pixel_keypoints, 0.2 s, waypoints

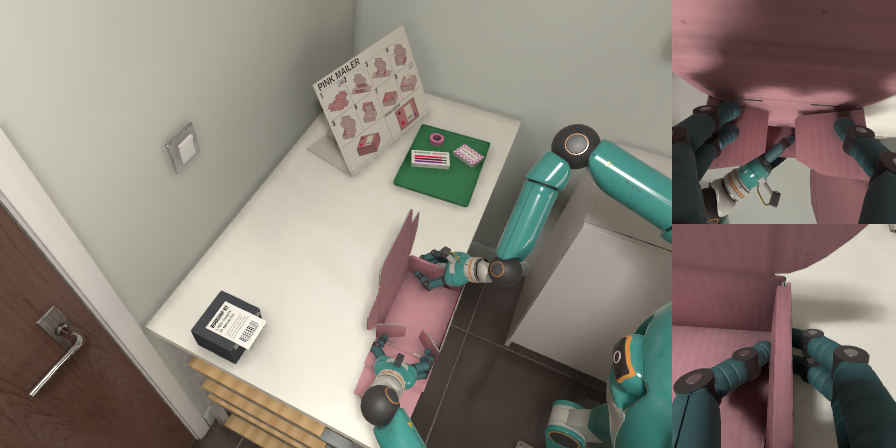R 219 114 1250, -66 5 75, 40 -82 41, 4, tips 0 -17 143, 12 5 146, -12 2 142. L 159 287 1112, 33 -20 92, -91 -34 25, 83, tips 0 53 146, 12 -45 147, -12 -48 147. Base. Camera 1880, 0 -62 -78

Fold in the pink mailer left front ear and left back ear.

R623572507582571507584563504t500522490i500477487m500491495 L556721503550672501587695504t500492500i500508500m500507500
